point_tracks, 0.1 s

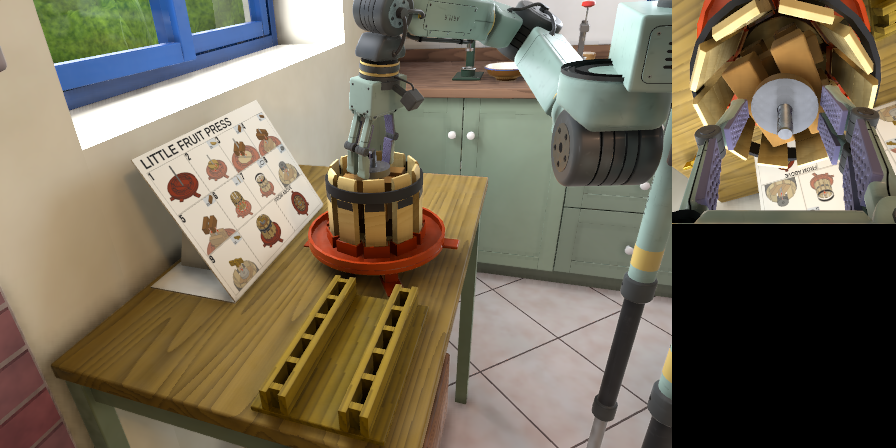R 67 -112 844, -1 85 53, -72 36 -59, 65. Base. Camera 1259, -7 -89 -46
0: (376.8, 92.0, 0.781)
1: (388.4, 153.0, 0.869)
2: (356.0, 166.4, 0.819)
base: (0.000, 0.000, 0.000)

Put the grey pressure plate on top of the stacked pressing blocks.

0: (376.9, 91.9, 0.780)
1: (389.1, 152.7, 0.870)
2: (355.3, 166.6, 0.817)
